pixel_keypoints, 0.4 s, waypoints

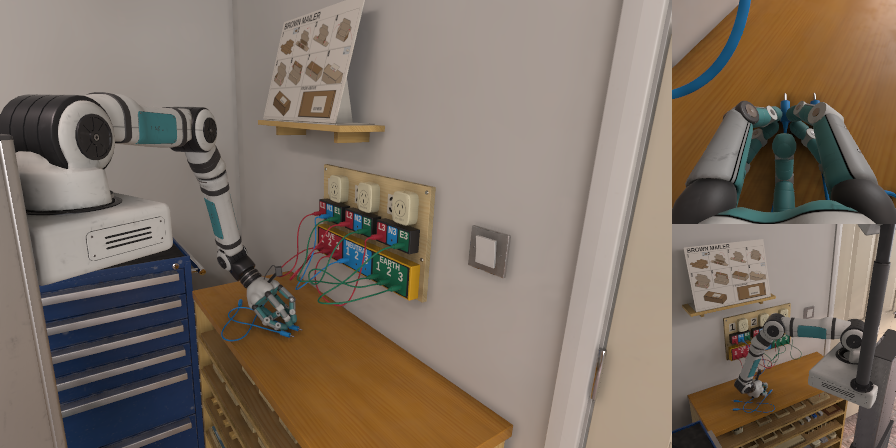R -137 278 1185, 66 73 -17, -75 65 -10, 20, tips 0 -18 147, 17 -5 147, 11 11 146, 12 -17 93, -13 -6 147. Camera 593, 2 -97 -26

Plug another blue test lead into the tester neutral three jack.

R424598499455641498446652499t500500500i500500500m486489490r500500500l517510489
